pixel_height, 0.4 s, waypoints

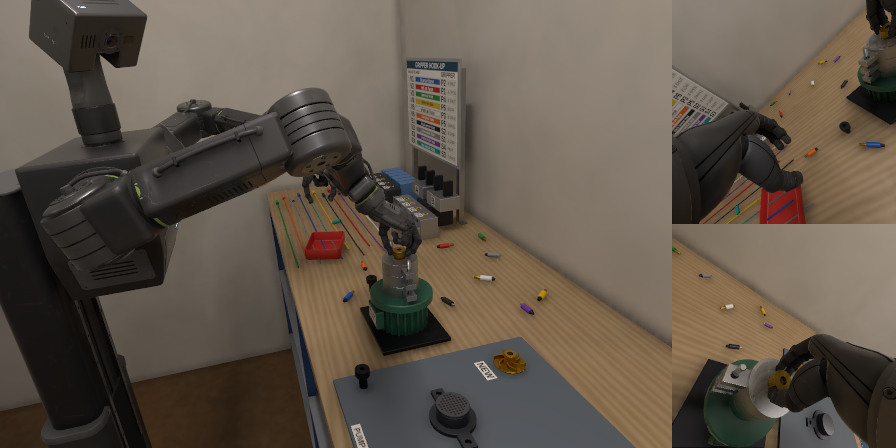R 95 415 857, -1 100 0, 99 1 -14, 21, tips 14 23 104, 19 56 105, 5 57 104, -9 34 53, -18 33 48. L -74 364 1101, 0 100 0, -98 0 -22, 38, tips 12 -14 104, 20 -65 106, 6 -65 106, -9 -34 55, -18 -33 50. Base. Camera 604, -3 37 93, 100 9 0

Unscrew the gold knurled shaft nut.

R398250189500385500484t500513496i499496499m500496499r500500497l501500497 L320197240500500500501t500500500i500499500r500500499l499500499 B500500500
